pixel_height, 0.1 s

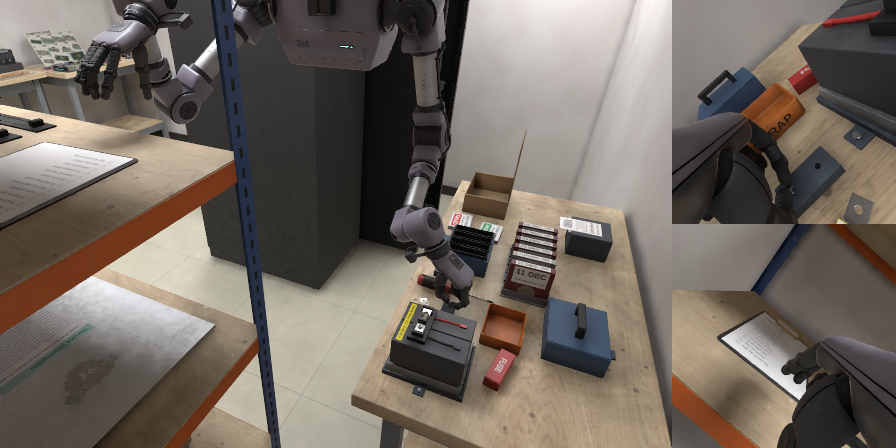R -408 212 833, -11 97 -23, -33 -26 -91, 96, tips 15 -12 123, 26 105 124, 5 106 125, -16 106 122, -40 102 103. L 293 734 812, 0 100 0, -81 0 58, 0, tips 15 -36 109, 21 -53 110, 5 -45 63, -12 -43 56, -28 -40 51. Base. Camera 755, 0 52 85, 100 0 0

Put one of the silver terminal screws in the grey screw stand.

L450305018500500500501t503488493i499510494m500500500r500500500l500500500 B500500500
